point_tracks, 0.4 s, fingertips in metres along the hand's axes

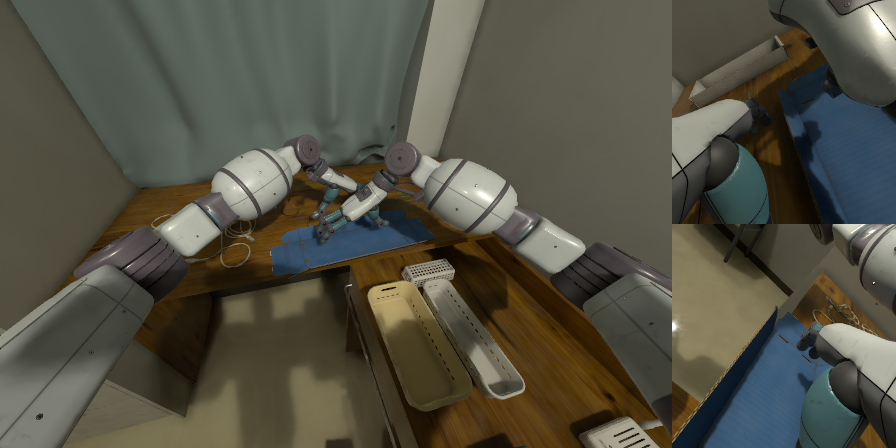R 57 30 683, -5 68 73, -94 21 -26, 119, tips 21 -43 131, 30 159 131, 6 160 132. L 26 -37 771, 3 82 58, -94 23 -27, 119, tips 22 44 130, 30 -159 130, 6 -160 132. Base. Head -9 40. Camera 611, 0 -77 -64
0: (358.7, 203.5, 0.595)
1: (374.2, 228.0, 0.701)
2: (332.1, 237.9, 0.665)
3 thumb: (0.021, -0.043, 0.131)
4 index: (0.030, 0.159, 0.131)
5 middle: (0.006, 0.160, 0.132)
10: (342.1, 179.9, 0.702)
11: (323.4, 216.6, 0.753)
12: (360.9, 207.9, 0.790)
13 thumb: (0.022, 0.044, 0.130)
14 index: (0.030, -0.159, 0.130)
15 middle: (0.006, -0.160, 0.132)
base: (0.000, 0.000, 0.000)
head: (-0.148, 0.699)

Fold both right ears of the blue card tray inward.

0: (369.0, 199.7, 0.599)
1: (385.8, 228.8, 0.691)
2: (341.0, 230.3, 0.682)
3 thumb: (0.021, -0.039, 0.134)
4 index: (0.030, 0.155, 0.135)
5 middle: (0.006, 0.156, 0.137)
10: (344.1, 181.1, 0.684)
11: (327.1, 221.0, 0.725)
12: (360.4, 206.9, 0.785)
13 thumb: (0.022, 0.028, 0.144)
14 index: (0.030, -0.145, 0.145)
15 middle: (0.006, -0.145, 0.146)
